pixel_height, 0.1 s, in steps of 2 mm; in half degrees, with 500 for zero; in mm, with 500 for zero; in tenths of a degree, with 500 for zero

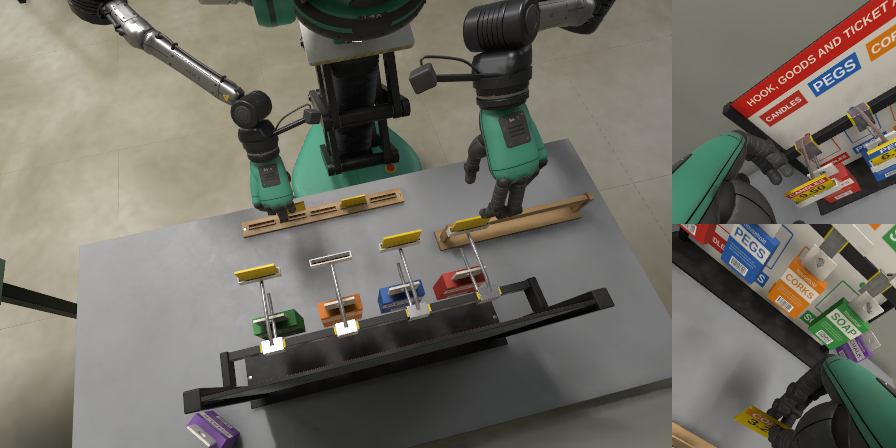R -124 716 338, 0 100 1, 22 1 -98, 0, tips 14 37 124, 24 50 126, 6 51 125, -10 43 56, -22 42 51. L 199 501 258, 0 100 -7, -34 6 94, 44, tips 15 -18 124, 23 -76 126, 6 -77 125, -10 -40 66, -21 -39 60. Base. Camera 1605, -3 92 39, 100 3 0

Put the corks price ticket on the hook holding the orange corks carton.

R288207472500501500500t502517494i497491496m500492496r500500500l500500500 L470158558500500500501t500500500i500500500m500500500r500500500l500500500 B500500500
